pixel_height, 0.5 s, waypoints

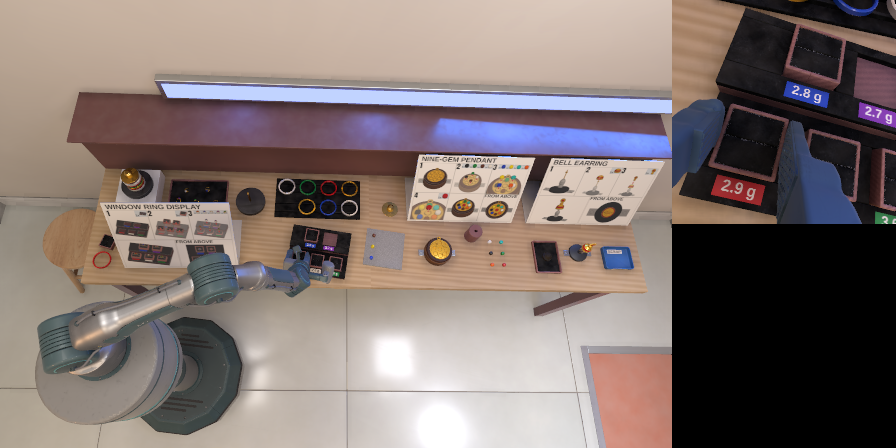R -49 1591 474, 10 80 59, 99 0 -16, 48. Base. Camera 1630, 4 93 36, 100 -4 0

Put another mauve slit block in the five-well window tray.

R304256034500500500492 B500500500
